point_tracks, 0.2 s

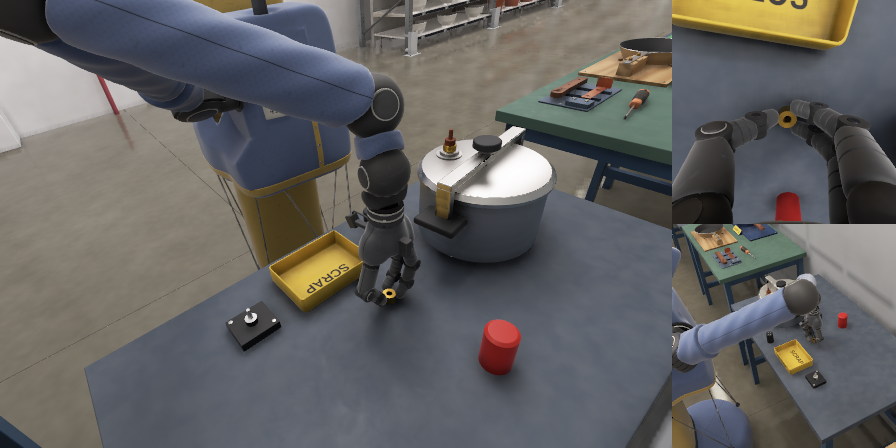R 98 131 709, 10 80 60, 73 -47 50, 14, tips 0 -18 173, 15 17 175, -15 20 176. Base. Camera 1322, -10 -80 -59
0: (385.0, 243.7, 0.637)
1: (380.1, 296.4, 0.700)
2: (391.7, 286.5, 0.717)
3: (0.000, -0.018, 0.173)
4: (0.015, 0.017, 0.175)
5: (-0.015, 0.020, 0.176)
base: (0.000, 0.000, 0.000)

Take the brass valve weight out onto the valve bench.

0: (384.9, 231.5, 0.623)
1: (375.9, 290.6, 0.679)
2: (396.0, 273.7, 0.709)
3: (0.000, -0.033, 0.178)
4: (0.015, 0.030, 0.179)
5: (-0.015, 0.028, 0.179)
